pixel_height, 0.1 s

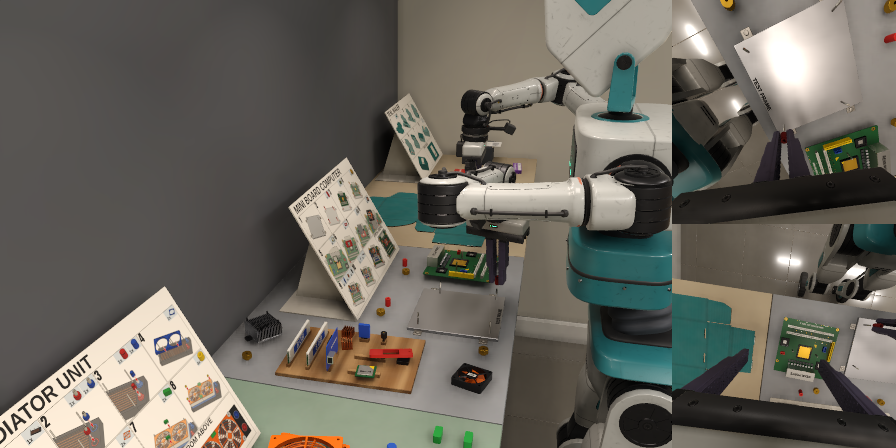R 340 554 1586, 0 100 0, -31 0 -95, 128. L 352 654 1334, 9 98 15, -84 -1 55, 11. Base. Camera 722, -1 36 93, 100 3 0

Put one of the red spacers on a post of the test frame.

L496277065499500499489 B500500500
